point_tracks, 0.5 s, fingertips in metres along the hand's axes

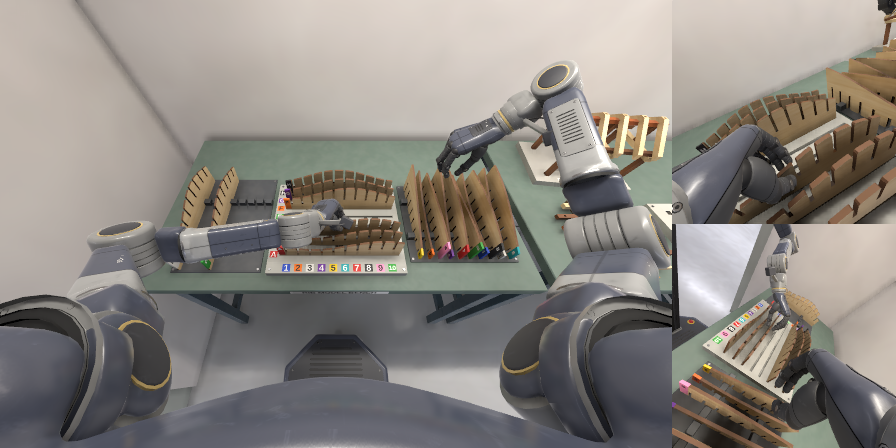R 311 -140 598, 0 54 84, -100 0 0, 16, tips 15 32 124, 24 62 125, 6 63 125, -9 40 66, -22 39 59. L 12 -2 690, 36 43 83, -10 90 -43, 13, tips 15 -32 125, 22 -61 126, 4 -60 125, -12 -59 121, -27 -59 109. Base. Head 0 57. Camera 664, 0 -54 -84
0: (475.3, 130.9, 0.496)
1: (458.3, 170.6, 0.598)
2: (444.8, 170.6, 0.598)
3 thumb: (0.015, 0.032, 0.124)
4 index: (0.024, 0.062, 0.125)
5 middle: (0.006, 0.063, 0.125)
6 ring: (-0.009, 0.040, 0.066)
7 little: (-0.022, 0.039, 0.059)
10: (323.3, 202.7, 0.590)
11: (338.4, 227.4, 0.682)
12: (339.4, 217.7, 0.697)
13 thumb: (0.015, -0.032, 0.125)
14 index: (0.022, -0.061, 0.126)
15 middle: (0.004, -0.060, 0.125)
16 ring: (-0.012, -0.059, 0.121)
17 little: (-0.027, -0.059, 0.109)
base: (0.000, 0.000, 0.000)
head: (0.001, 1.000)

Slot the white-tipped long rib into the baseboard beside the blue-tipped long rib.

0: (475.3, 130.9, 0.497)
1: (458.3, 170.6, 0.598)
2: (444.7, 170.6, 0.598)
3 thumb: (0.015, 0.031, 0.124)
5 middle: (0.006, 0.062, 0.125)
7 little: (-0.021, 0.039, 0.060)
10: (322.5, 195.8, 0.566)
11: (338.3, 222.5, 0.658)
12: (339.3, 212.1, 0.673)
13 thumb: (0.015, -0.031, 0.125)
14 index: (0.021, -0.061, 0.125)
15 middle: (0.004, -0.062, 0.125)
16 ring: (-0.013, -0.062, 0.122)
17 little: (-0.027, -0.065, 0.109)
